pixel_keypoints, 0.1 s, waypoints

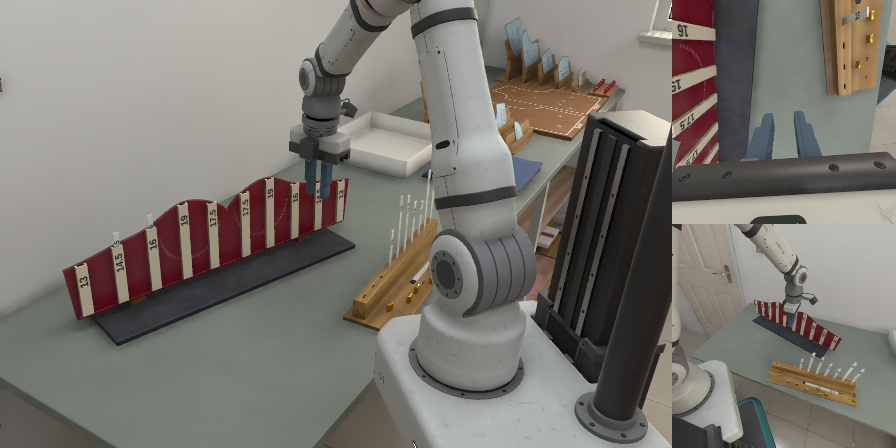R -36 -67 1294, -5 88 46, 83 29 -47, 22. Base. Camera 768, 4 -89 -46

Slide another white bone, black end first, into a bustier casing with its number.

R511358516499440515517448515 B500500500
